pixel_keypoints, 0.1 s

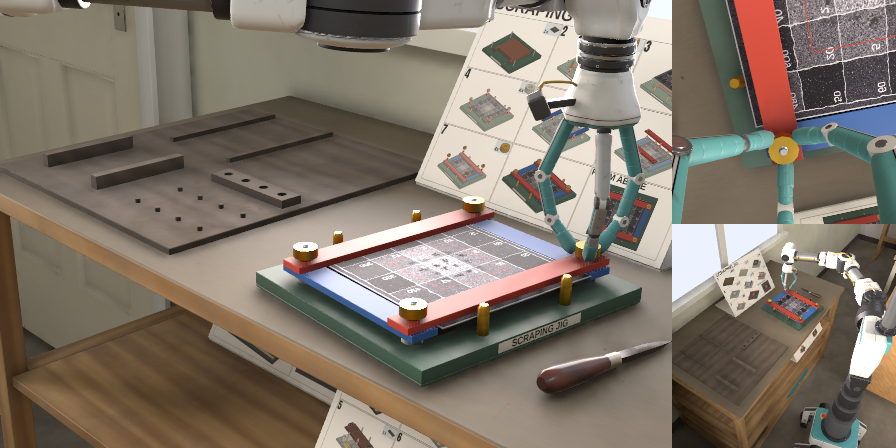R 279 25 1187, -1 93 36, 8 -36 93, 21, tips 0 -16 198, 15 6 198, -15 10 199. Base. Camera 508, 0 -93 -36

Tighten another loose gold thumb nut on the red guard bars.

R759376500747537507754525493t500513496i476501492m516481492 B500500500
